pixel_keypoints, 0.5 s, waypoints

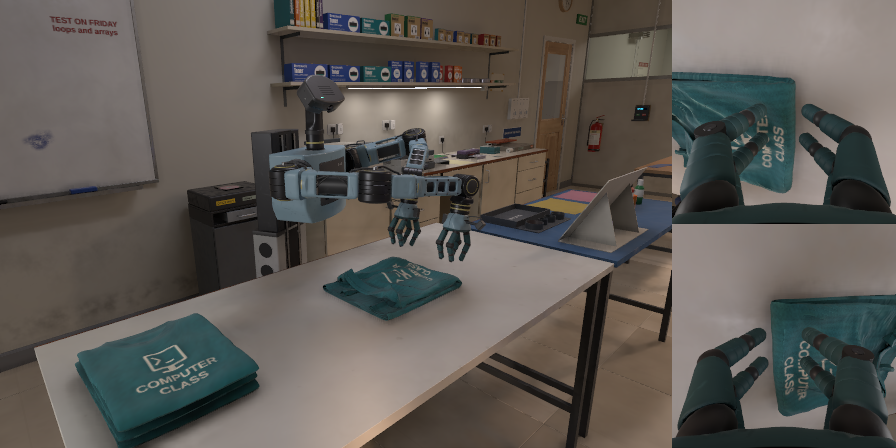R 361 98 1354, -13 98 15, -76 0 -65, 36, tips 18 -26 131, 19 26 131, -19 26 131, -19 -26 131. L 231 59 1502, -12 98 15, 76 0 65, 35, tips 19 26 131, 19 -26 131, -19 -27 131, -19 26 131. Base. Camera 1346, -3 -96 -27

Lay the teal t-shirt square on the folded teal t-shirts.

R618510507618564508608567509t500500500i500500500m500500500r500500500 L568492505570542509558543505t500501501i500499500m500500500r500501500 B500500500
